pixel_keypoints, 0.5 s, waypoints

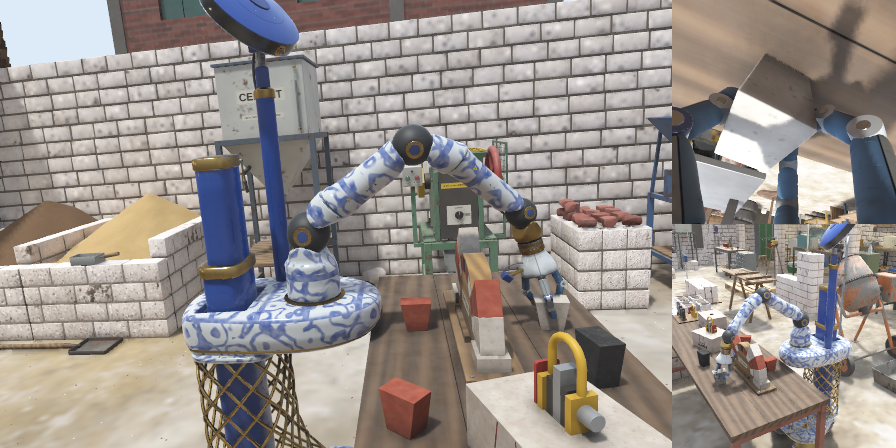R 541 207 1196, 33 94 12, 27 -21 94, 39, tips 0 -47 147, 13 12 142, -13 13 142. Base. Camera 524, -8 -98 -19

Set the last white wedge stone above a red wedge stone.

R697531492712602498709593486t500535490i490477488m510478488 B500500500
